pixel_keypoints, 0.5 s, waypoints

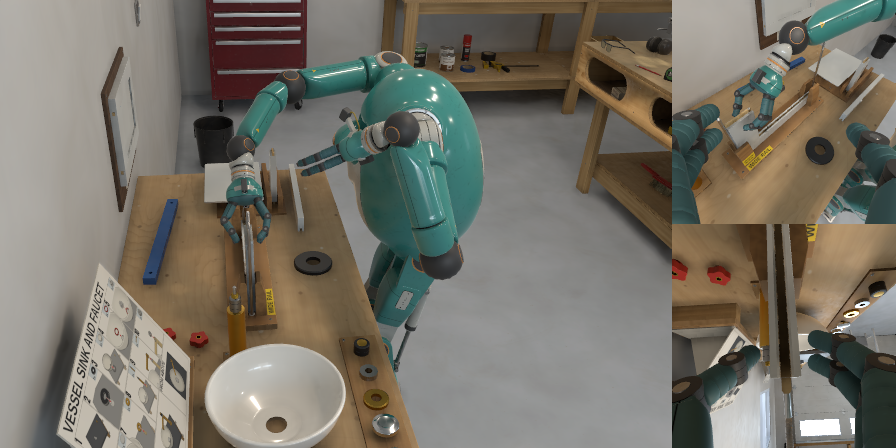R -213 30 1609, 12 94 -33, 99 -7 16, 41, tips 0 -29 145, 12 28 147, -12 29 146. L -28 -147 1490, -68 17 71, 62 -38 68, 109, tips 0 64 145, 12 -63 147, -12 -63 147. Base. Camera 1069, 3 -86 -51

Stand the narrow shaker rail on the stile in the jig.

R411413506402480503428482514t500499500i500501500m500501500 L524380500505387502467416498t500500500i500500500m500500500 B500500500
